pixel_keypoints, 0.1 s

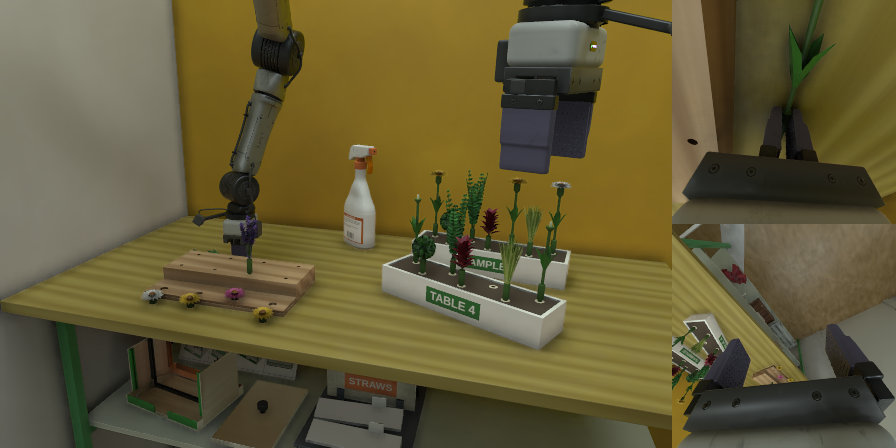R 187 -66 464, -1 96 28, -63 22 -74, 94. L -228 82 1271, -1 96 28, 20 -27 94, 10. Base. Camera 454, 1 -96 -28

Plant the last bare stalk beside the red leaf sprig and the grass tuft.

L404474498408543496405548501 B500500500
